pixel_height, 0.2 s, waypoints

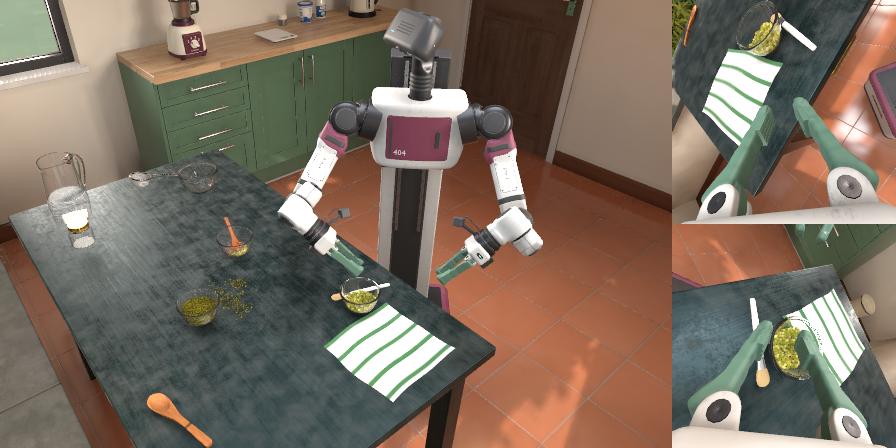R 45 867 1069, 74 64 -22, -4 -29 -96, 30. L 264 874 1040, -74 66 -13, 10 29 95, 25. Camera 963, 0 57 82, 100 1 0

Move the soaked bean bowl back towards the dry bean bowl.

R356270080500500500496 L443274089
